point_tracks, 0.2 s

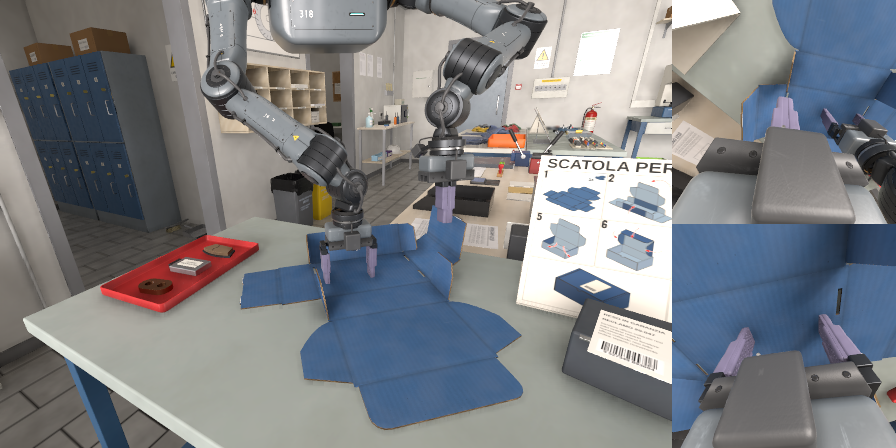R 30 113 735, 4 94 35, -98 11 -18, 94. L 222 -16 656, 5 97 23, -98 10 -19, 0. Base. Camera 377, -4 -94 -35
0: (346.7, 223.4, 0.693)
1: (371.8, 269.0, 0.745)
2: (323.8, 275.8, 0.725)
10: (445.3, 155.3, 0.628)
11: (439.1, 215.6, 0.654)
12: (448.0, 214.7, 0.658)
base: (0.000, 0.000, 0.000)

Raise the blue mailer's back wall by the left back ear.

0: (346.1, 227.3, 0.699)
1: (371.1, 272.3, 0.751)
2: (323.3, 279.0, 0.731)
10: (453.8, 167.9, 0.604)
11: (449.0, 230.6, 0.624)
12: (458.3, 229.5, 0.628)
